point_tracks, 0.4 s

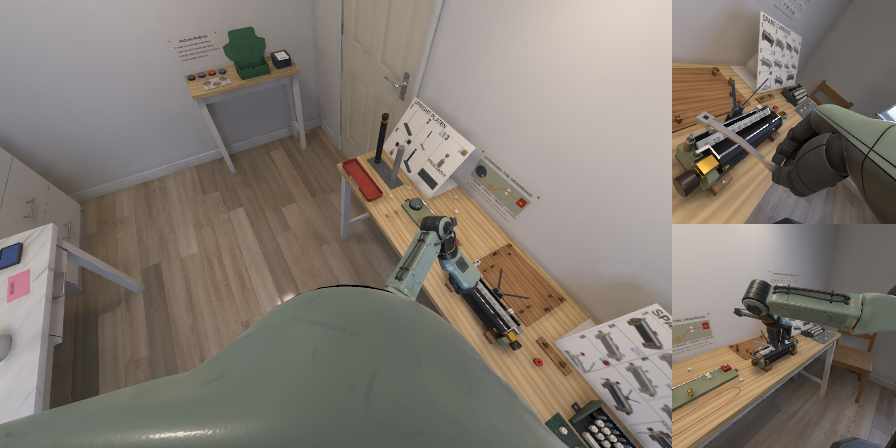R 411 202 875, 10 59 80, 69 54 -48, 0, tips 20 47 148, 30 66 150, 9 65 149, -14 51 67. Base. Camera 1001, 0 -54 -84
0: (466.6, 266.2, 0.779)
1: (452.9, 280.3, 0.880)
2: (458.3, 284.2, 0.871)
3: (0.020, 0.047, 0.148)
4: (0.030, 0.066, 0.150)
5: (0.009, 0.065, 0.149)
6: (-0.014, 0.051, 0.067)
base: (0.000, 0.000, 0.000)

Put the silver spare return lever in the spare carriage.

0: (455.5, 255.4, 0.818)
1: (443.3, 270.3, 0.919)
2: (447.1, 274.9, 0.907)
3: (0.023, 0.071, 0.138)
4: (0.028, 0.054, 0.145)
5: (0.007, 0.054, 0.144)
